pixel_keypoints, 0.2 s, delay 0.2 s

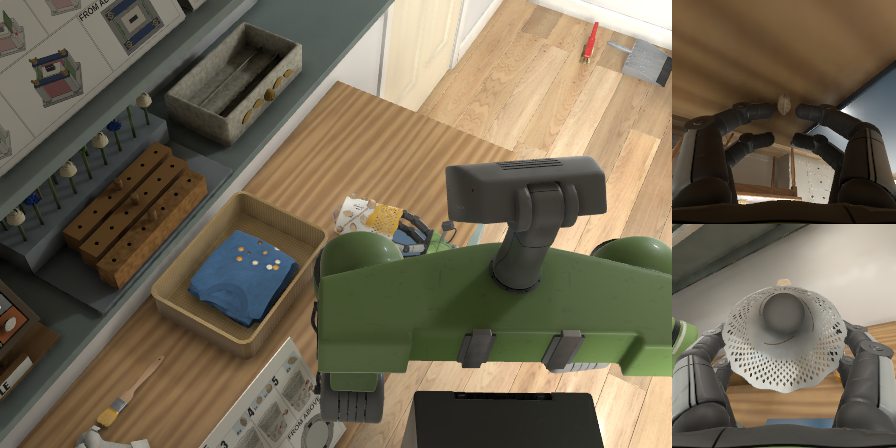R 125 20 1784, -93 -36 7, 27 -54 79, 112, tips 18 -64 147, 18 64 147, -18 64 147, -18 -62 147. L 106 267 1831, 31 59 74, 0 -78 62, 20, tips 18 18 130, 18 -18 131, -18 -18 131, -18 18 130. Base. Camera 1606, 3 -62 -78

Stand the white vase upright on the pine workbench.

R598538500546531503556491496t499527503i501458501m501457501r502536501 L528624500542654498542669502t500494500i500505500m500505500r500495500
